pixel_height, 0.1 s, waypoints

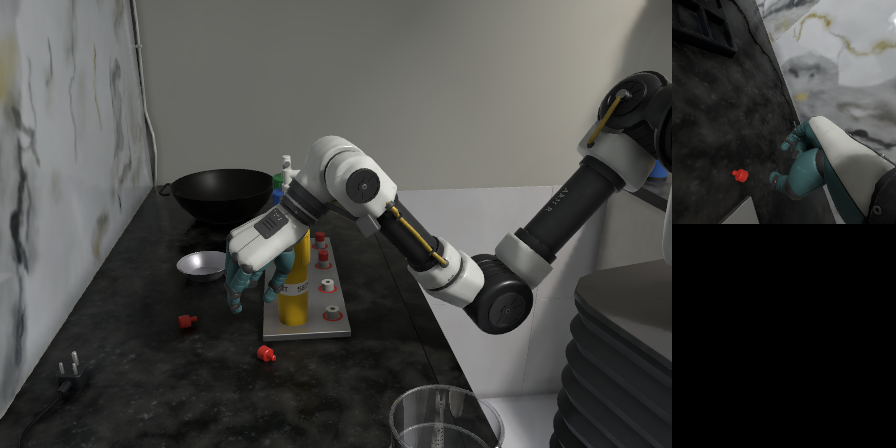R -117 391 686, -24 95 19, -76 -6 -65, 22, tips 15 21 124, 15 73 125, 6 44 74, -10 40 66, -21 39 59. Base. Camera 503, 0 37 93, 100 0 0

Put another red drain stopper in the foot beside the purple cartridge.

R272322067516483507499t500500500i500500500m500500500r500500500l501499498 B500500500
